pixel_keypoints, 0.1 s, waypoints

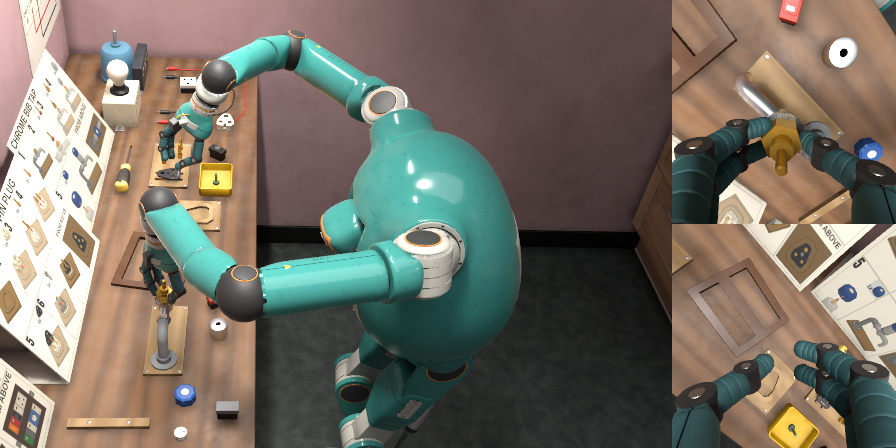R -363 -146 1854, -50 70 51, -72 -66 20, 17, tips 0 -17 145, 12 17 147, -12 16 146. L -352 141 1696, -9 75 66, 72 50 -47, 22, tips 0 21 145, 12 -18 146, -12 -19 146. Base. Camera 1381, 8 -75 -66

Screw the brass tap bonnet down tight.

R361341500345411500332393501t500500500i500500500m500500500 L326536499333606501324594497t500498499i500501500m500501500 B500500500
